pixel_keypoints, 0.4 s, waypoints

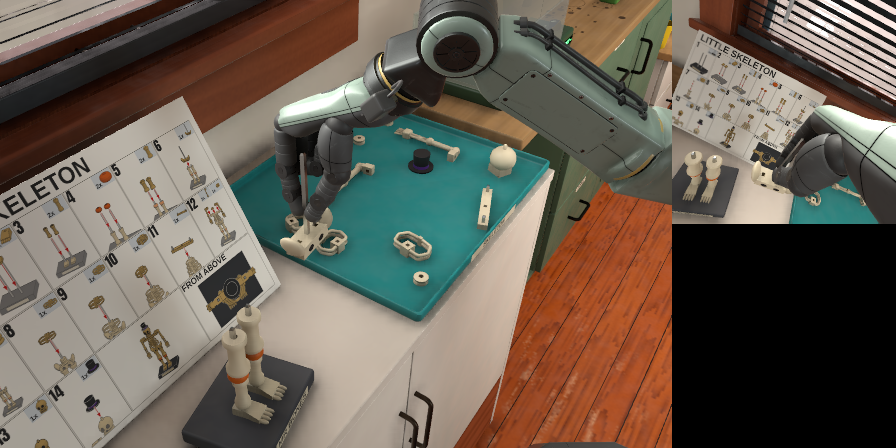R -32 -22 762, -14 85 50, -80 -40 45, 0, tips 20 47 148, 22 66 150, 8 54 76, -13 52 67. Camera 694, 0 -78 -63

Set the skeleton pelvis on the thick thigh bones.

R464371404459536410444525409t502509497i502491497m500500500r500500500
